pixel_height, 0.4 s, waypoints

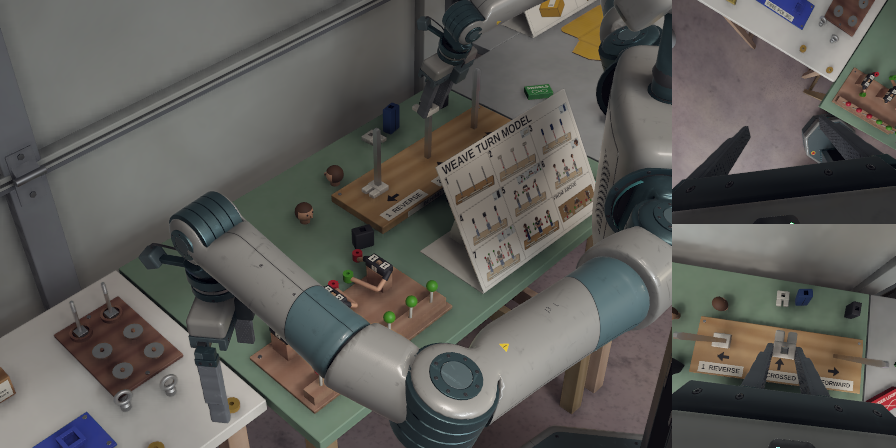R 157 1192 1792, -23 94 25, 73 0 69, 40. L -186 977 843, 0 100 0, 17 0 99, 128. Base. Camera 1357, -3 65 76, 100 5 0

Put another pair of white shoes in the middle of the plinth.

R429136082500500500491 L232372380 B500500500
